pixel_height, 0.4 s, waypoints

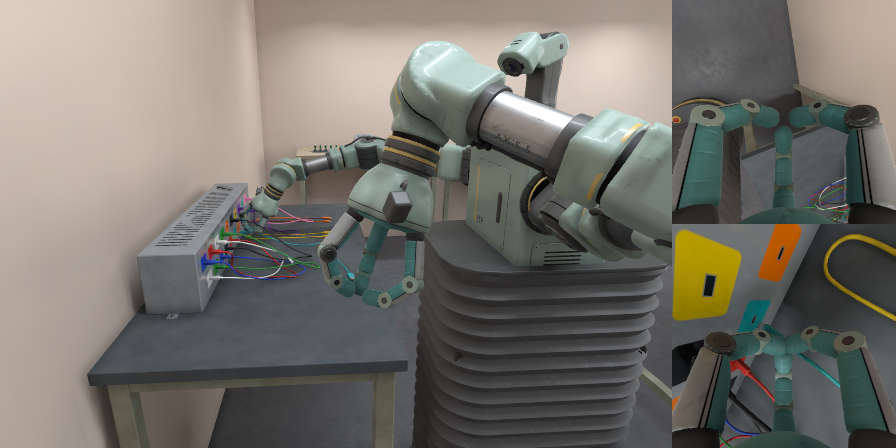R -297 436 1317, -56 83 0, 83 56 -2, 0, tips 0 -4 132, 7 4 132, -7 3 133. L 20 218 421, -35 93 -14, -85 -38 -36, 12, tips 0 14 132, 12 -7 132, -12 -7 133. Base. Camera 487, 0 30 95, 100 2 0

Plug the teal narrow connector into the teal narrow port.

R261231048501498498519t500517485i476486475m525487474 L356296269500500500501t500500500i500500500m500500501 B500500500
